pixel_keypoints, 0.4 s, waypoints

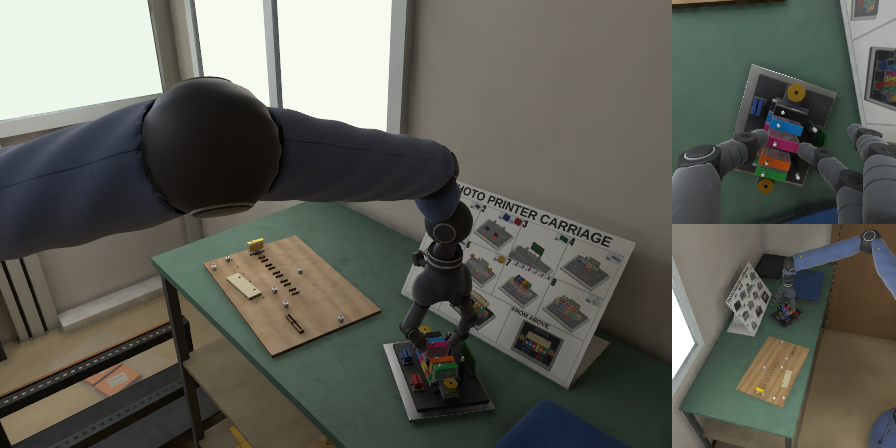R 191 217 963, 3 84 54, 92 -24 31, 67, tips 0 -31 177, 15 90 178, -15 28 180. Base. Camera 736, -1 -88 -47

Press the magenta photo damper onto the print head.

R598593517581678511613660506t500511497i500500500m500485496 B500500500
